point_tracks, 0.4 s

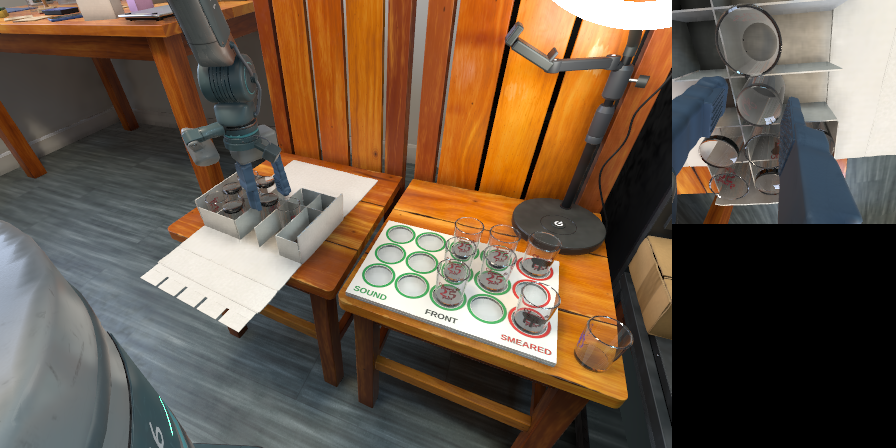R -163 -46 739, 6 78 62, -78 42 -46, 53. Base. Camera 901, -7 -78 -62
0: (244.5, 148.6, 0.665)
1: (272.3, 194.2, 0.756)
2: (241.3, 208.1, 0.722)
base: (0.000, 0.000, 0.000)

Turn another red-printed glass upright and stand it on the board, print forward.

0: (245.4, 149.4, 0.666)
1: (273.3, 194.6, 0.757)
2: (242.4, 208.6, 0.724)
